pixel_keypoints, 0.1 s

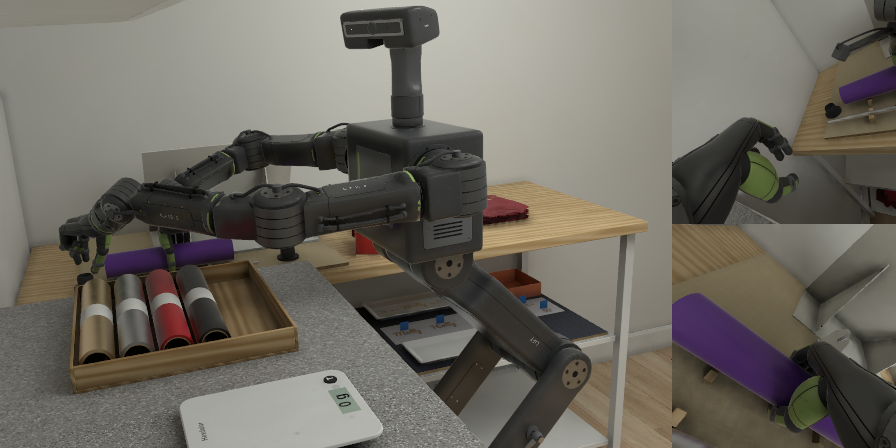R -406 100 1718, 5 96 28, -31 -25 92, 35, tips 16 20 124, 21 71 125, 4 69 125, -13 72 121, -28 79 109. L -487 75 1372, -23 86 46, 76 46 -46, 26, tips 15 -26 124, 24 -67 125, 6 -67 125, -10 -40 66, -21 -39 60. Base. Camera 579, -5 -96 -28

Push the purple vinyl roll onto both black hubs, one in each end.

R324469490334542497332535488t501527493i500483496m501491497r500497499l500499500 L258477500261564499246546501t500500500i500501500r500500499l500500500 B500500500
